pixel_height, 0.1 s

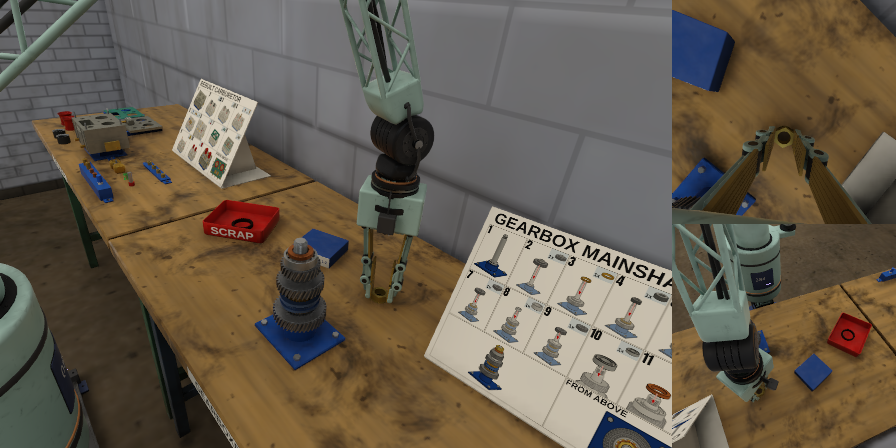R 127 548 689, 0 100 0, 96 0 -28, 33. Camera 578, 3 50 87, 100 -5 0

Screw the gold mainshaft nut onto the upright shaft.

R381276060500488500467
